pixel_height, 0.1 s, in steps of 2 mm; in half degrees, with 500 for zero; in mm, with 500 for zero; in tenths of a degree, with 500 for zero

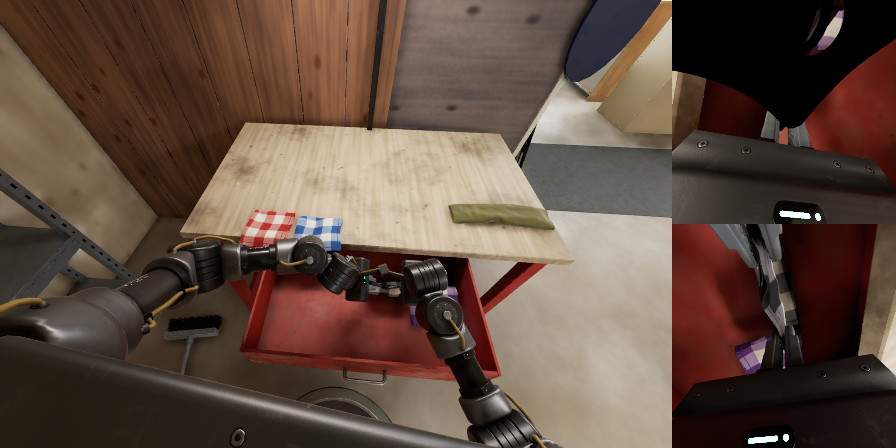R 199 695 336, 3 93 36, 7 -36 93, 5. L 105 697 345, 49 82 28, -8 36 -93, 12. Base. Camera 1458, 0 77 64, 100 0 0

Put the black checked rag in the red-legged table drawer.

R402292373495500501502 L370289373495500500496 B500500500
